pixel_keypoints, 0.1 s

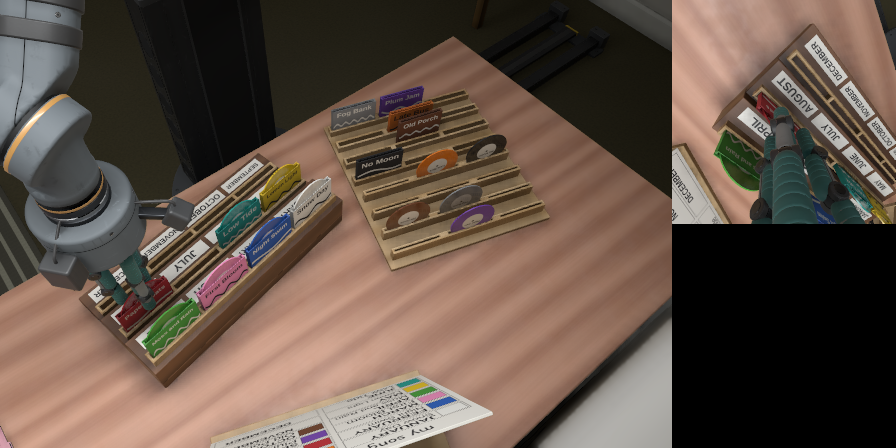R -247 83 727, 0 54 84, -75 -56 35, 26. Base. Camera 764, 0 -54 -84

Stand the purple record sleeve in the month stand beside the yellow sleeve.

R269523499314615498289579500
